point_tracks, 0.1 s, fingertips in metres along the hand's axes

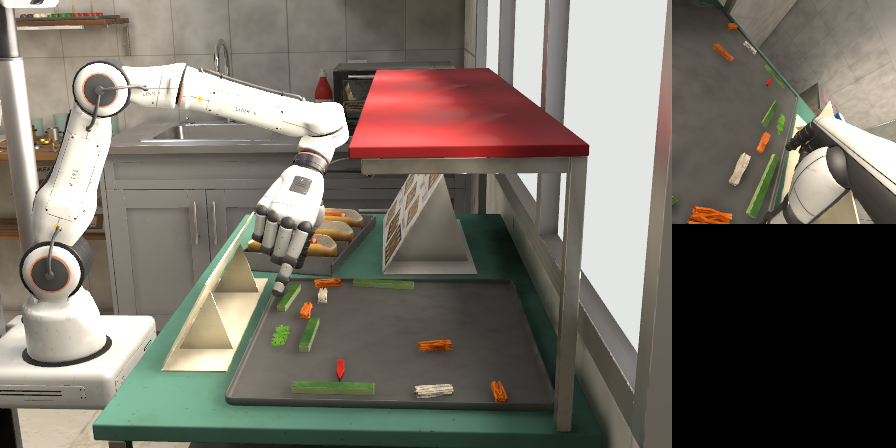R -87 91 1471, -23 92 31, -20 27 -94, 90, tips 21 -10 177, 22 141 179, 9 62 105, -14 57 92, -31 56 84. Base. Camera 540, -2 -96 -27
0: (301.9, 211.9, 1.434)
1: (295.2, 262.6, 1.523)
2: (280.3, 281.7, 1.419)
3 thumb: (0.021, -0.010, 0.177)
4 index: (0.022, 0.141, 0.179)
5 middle: (0.009, 0.062, 0.105)
6 ring: (-0.014, 0.057, 0.092)
7 little: (-0.031, 0.056, 0.084)
base: (0.000, 0.000, 0.000)

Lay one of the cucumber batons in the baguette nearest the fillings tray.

0: (302.0, 214.9, 1.436)
1: (295.2, 265.3, 1.525)
2: (280.4, 284.6, 1.421)
3 thumb: (0.021, -0.009, 0.177)
4 index: (0.022, 0.143, 0.178)
6 ring: (-0.014, 0.057, 0.094)
7 little: (-0.030, 0.055, 0.084)
